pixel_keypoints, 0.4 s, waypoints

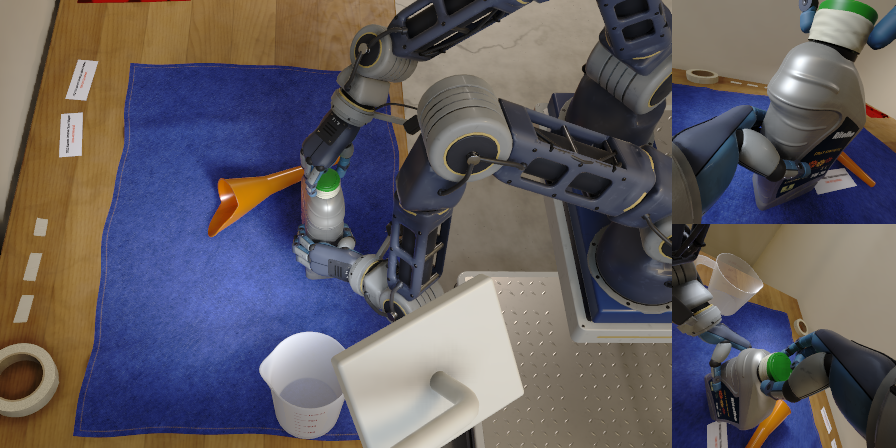R -13 -65 1253, -5 54 84, -74 54 -39, 25, tips 13 15 104, 12 67 105, 5 37 62, -9 34 55. L -20 10 1362, -14 -52 84, 99 -8 11, 53, tips 12 -7 105, 17 -73 105, 2 -73 105, -11 -73 102. Camera 1250, 5 -55 -83

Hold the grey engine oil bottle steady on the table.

R493356500489422498490443501t502523494i502477495m500500497r500500498 L497570500505505500470510501t505447478i501532493m502518497r499509500
